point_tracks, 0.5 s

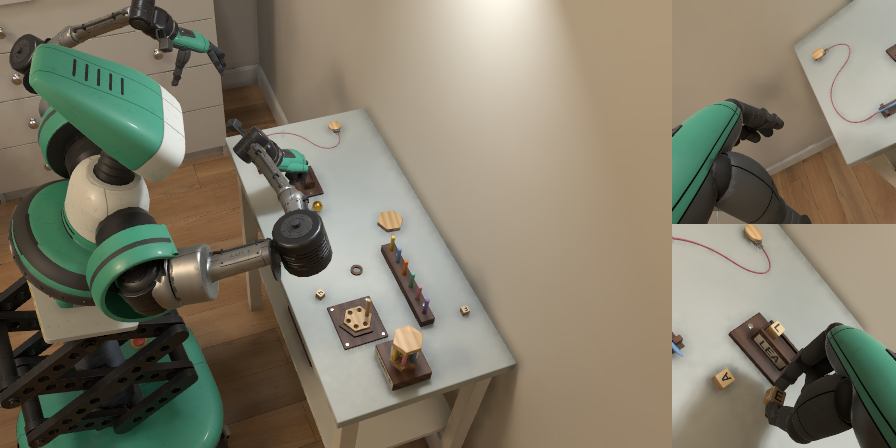R -117 -96 1715, -5 65 76, 78 -44 43, 4, tips 15 32 124, 16 59 126, 7 44 65, -10 41 57, -22 41 52. L -332 -359 1725, -5 64 76, -90 30 -32, 96, tips 15 12 123, 21 -106 124, 4 -106 125, -13 -107 122, -28 -104 102. Base. Camera 1298, 4 -65 -76
0: (286.5, 146.3, 1.624)
1: (282.5, 185.1, 1.709)
2: (290.6, 180.9, 1.720)
3: (0.015, 0.032, 0.124)
4: (0.016, 0.059, 0.126)
5: (0.007, 0.044, 0.065)
6: (-0.010, 0.041, 0.057)
7: (-0.022, 0.041, 0.052)
10: (192.7, 32.7, 1.633)
11: (174.4, 80.5, 1.707)
12: (220.4, 69.1, 1.744)
13: (0.015, 0.012, 0.123)
14: (0.021, -0.106, 0.124)
15: (0.004, -0.106, 0.125)
16: (-0.013, -0.107, 0.122)
17: (-0.028, -0.104, 0.102)
base: (0.000, 0.000, 0.000)

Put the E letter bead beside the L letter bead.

0: (312.5, 125.5, 1.642)
1: (302.2, 163.2, 1.728)
2: (310.0, 162.2, 1.735)
3: (0.015, 0.042, 0.122)
4: (0.017, 0.049, 0.123)
5: (0.007, 0.044, 0.063)
6: (-0.011, 0.042, 0.056)
7: (-0.022, 0.042, 0.051)
10: (192.7, 32.7, 1.634)
11: (174.4, 80.5, 1.707)
12: (220.4, 69.1, 1.744)
